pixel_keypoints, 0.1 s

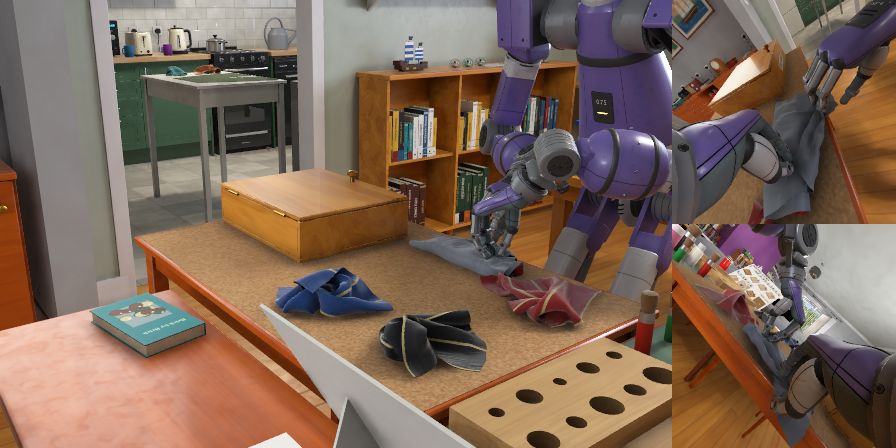R 323 22 1385, -41 91 -1, -48 -23 -85, 32, tips 15 23 124, 21 70 125, 4 70 125, -12 70 122. L 297 49 1253, 1 95 30, 81 16 -56, 0, tips 16 -39 124, 21 -53 125, 4 -53 125, -12 -49 122. Base. Camera 1239, -1 -95 -30

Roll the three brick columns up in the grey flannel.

R677435499t500499500m500500500r500500500 L660448500663542499650538502t500500500i500499500m500500500r500500500 B500500500
